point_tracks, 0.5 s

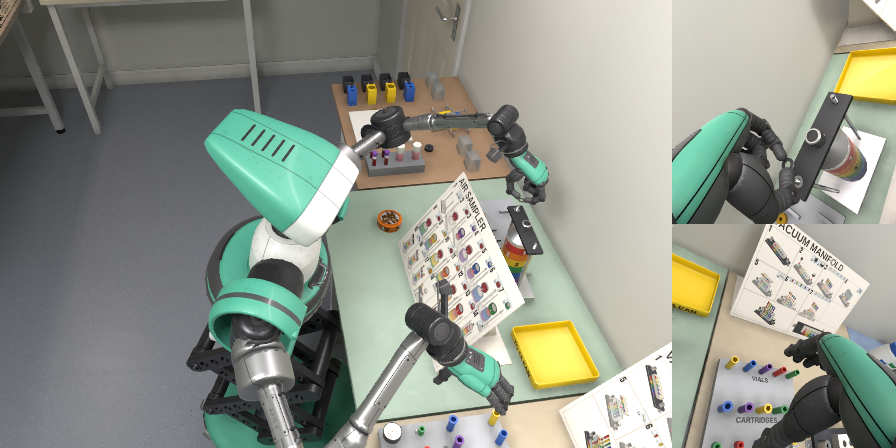R 251 306 1015, -2 69 72, 97 19 -16, 96, tips 15 -12 123, 21 106 124, 4 106 125, -13 107 122, -28 104 102. L 469 -59 1363, -2 69 73, -87 -38 33, 3, tips 18 -33 107, 18 -58 109, 7 -45 64, -10 -42 57, -22 -41 52. Base. Camera 1188, 2 -69 -72
0: (482.8, 353.0, 0.928)
1: (438.1, 378.7, 1.024)
2: (500.4, 393.6, 1.005)
3: (0.015, -0.012, 0.123)
4: (0.021, 0.106, 0.124)
5: (0.004, 0.106, 0.125)
6: (-0.013, 0.107, 0.122)
7: (-0.028, 0.104, 0.102)
10: (534.9, 163.0, 1.276)
11: (516.5, 197.9, 1.367)
12: (525.5, 201.2, 1.359)
13: (0.018, -0.033, 0.107)
14: (0.018, -0.058, 0.109)
15: (0.007, -0.045, 0.064)
16: (-0.010, -0.042, 0.057)
17: (-0.022, -0.041, 0.052)
base: (0.000, 0.000, 0.000)

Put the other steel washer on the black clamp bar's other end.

0: (483.0, 352.9, 0.928)
1: (438.3, 378.6, 1.023)
2: (500.6, 393.5, 1.005)
10: (549.1, 182.0, 1.230)
11: (529.7, 218.2, 1.318)
12: (538.1, 219.2, 1.316)
13: (0.018, -0.037, 0.105)
14: (0.019, -0.052, 0.106)
15: (0.007, -0.044, 0.065)
16: (-0.010, -0.041, 0.058)
17: (-0.021, -0.040, 0.053)
